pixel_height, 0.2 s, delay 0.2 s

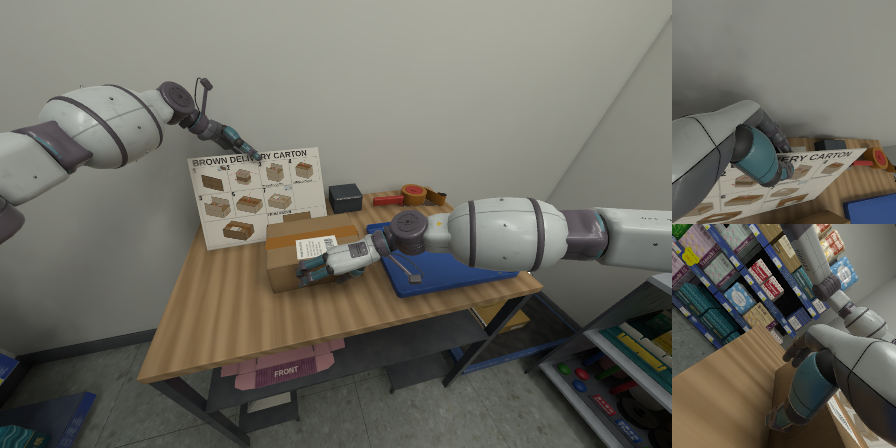R -34 476 373, -52 84 16, -82 -45 -35, 92, tips 21 2 153, 30 114 155, 6 114 154. L -268 287 735, 80 59 -13, 22 -49 -84, 15, tips 22 -40 153, 30 -73 155, 6 -76 155. Base. Camera 538, 0 61 79, 100 0 0

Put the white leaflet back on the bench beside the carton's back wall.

R322279061500500500499i500500500m500500500 L255156251500500500485t499494500i500509499m500509499 B500500500
